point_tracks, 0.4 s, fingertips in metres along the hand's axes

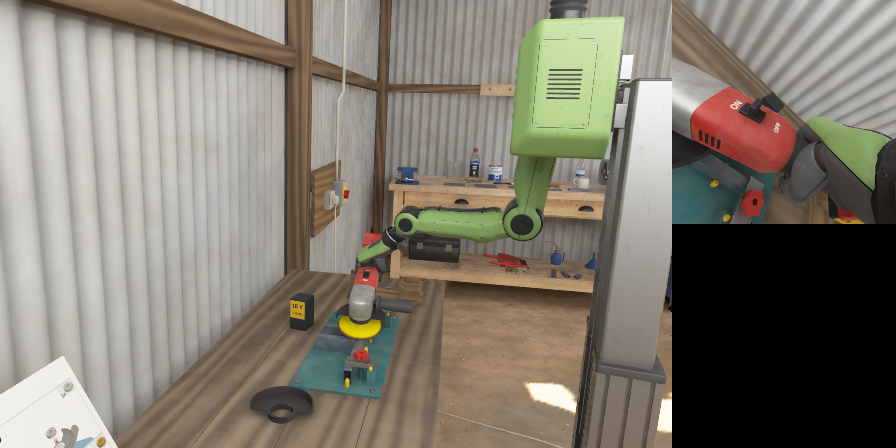R 96 167 1511, 4 92 40, -96 -7 27, 0, tips 9 35 122, 21 52 120, 5 47 121, -12 60 121. Base. Camera 1405, 2 -98 -21
0: (368.5, 244.0, 1.463)
1: (372.6, 282.8, 1.508)
2: (365.7, 282.1, 1.513)
3 thumb: (0.009, 0.035, 0.122)
4 index: (0.021, 0.052, 0.120)
5 middle: (0.005, 0.047, 0.121)
6 ring: (-0.012, 0.060, 0.121)
base: (0.000, 0.000, 0.000)

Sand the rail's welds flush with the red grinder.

0: (369.8, 241.9, 1.464)
1: (373.7, 280.9, 1.508)
2: (366.8, 280.1, 1.514)
3 thumb: (0.011, 0.056, 0.115)
4 index: (0.020, 0.047, 0.118)
5 middle: (0.005, 0.045, 0.120)
6 ring: (-0.012, 0.058, 0.121)
